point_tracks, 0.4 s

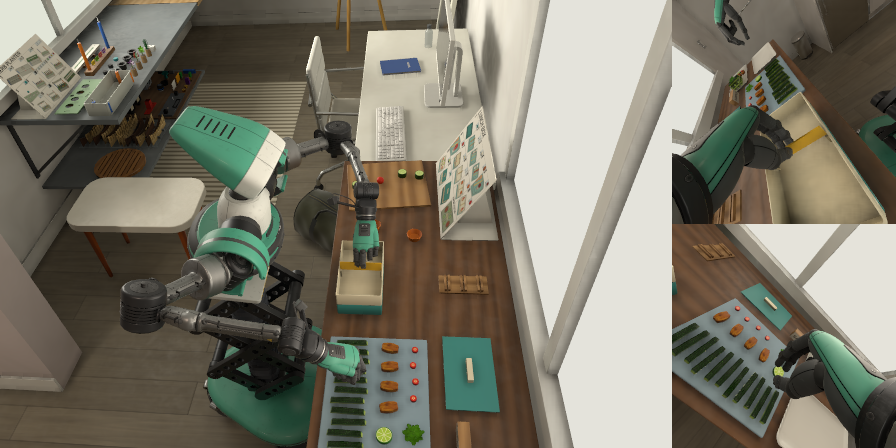R 23 357 1305, 7 72 69, 99 -11 1, 11, tips 15 33 125, 24 60 125, 6 60 125, -10 40 66, -21 39 60. L 76 117 1674, 6 76 64, 10 -65 76, 0, tips 14 -41 124, 23 -54 125, 6 -54 125, -10 -43 56, -22 -42 51. Base. Camera 2214, -7 -72 -69
0: (341.4, 344.1, 1.222)
1: (337.9, 373.5, 1.304)
2: (351.0, 372.0, 1.305)
3: (0.015, 0.033, 0.125)
4: (0.024, 0.060, 0.125)
5: (0.006, 0.060, 0.125)
6: (-0.010, 0.040, 0.066)
7: (-0.021, 0.039, 0.060)
10: (358.7, 231.5, 1.597)
11: (360.1, 258.8, 1.682)
12: (359.7, 263.4, 1.666)
13: (0.014, -0.041, 0.124)
14: (0.023, -0.054, 0.125)
15: (0.006, -0.054, 0.125)
16: (-0.010, -0.043, 0.056)
17: (-0.022, -0.042, 0.051)
base: (0.000, 0.000, 0.000)

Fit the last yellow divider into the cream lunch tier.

0: (341.4, 344.1, 1.222)
1: (337.8, 373.6, 1.304)
2: (351.2, 372.0, 1.305)
7: (-0.021, 0.039, 0.059)
10: (358.6, 237.0, 1.613)
11: (360.3, 263.9, 1.697)
12: (359.9, 268.5, 1.682)
13: (0.015, -0.057, 0.118)
14: (0.021, -0.045, 0.121)
15: (0.005, -0.045, 0.121)
16: (-0.010, -0.043, 0.055)
17: (-0.021, -0.041, 0.052)
